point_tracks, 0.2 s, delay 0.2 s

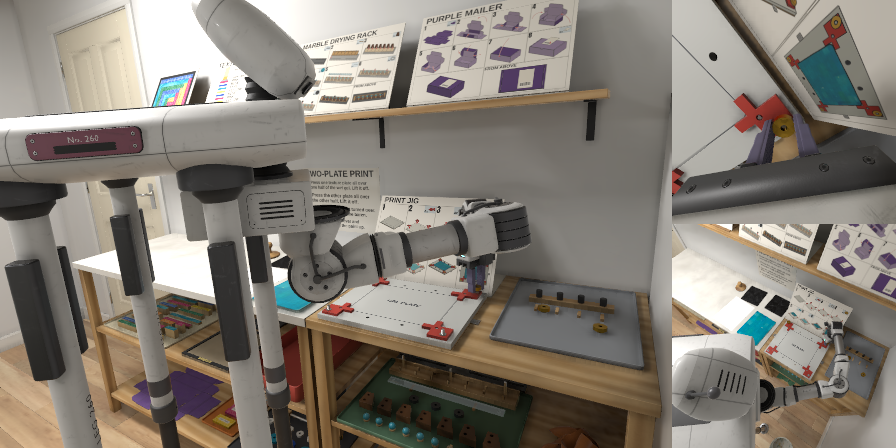R 405 181 1205, 8 97 23, 84 -19 51, 27. Base. Camera 1326, -7 -97 -23
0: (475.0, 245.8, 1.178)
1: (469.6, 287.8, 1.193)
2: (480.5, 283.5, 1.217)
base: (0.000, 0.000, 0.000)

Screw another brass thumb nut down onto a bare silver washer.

0: (475.0, 246.1, 1.178)
1: (465.3, 287.3, 1.201)
2: (483.9, 284.6, 1.210)
